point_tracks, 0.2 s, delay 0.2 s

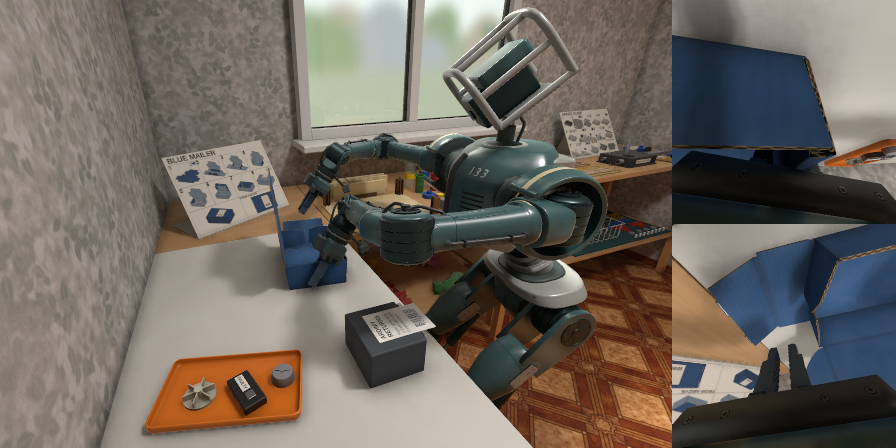R -109 -49 1099, -55 81 20, 22 37 -90, 14. L -59 143 867, -48 87 11, 18 22 -96, 21. Base. Camera 495, -3 -92 -40
0: (321.5, 177.1, 1.075)
1: (301.1, 206.3, 1.114)
2: (302.5, 209.7, 1.083)
10: (334.5, 238.5, 0.854)
11: (312.9, 281.7, 0.847)
12: (311.1, 275.6, 0.887)
base: (0.000, 0.000, 0.000)

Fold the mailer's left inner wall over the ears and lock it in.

0: (314.2, 177.3, 1.125)
1: (298.3, 206.8, 1.180)
2: (300.8, 212.1, 1.113)
10: (336.9, 241.3, 0.861)
11: (313.8, 283.4, 0.851)
12: (311.7, 277.8, 0.888)
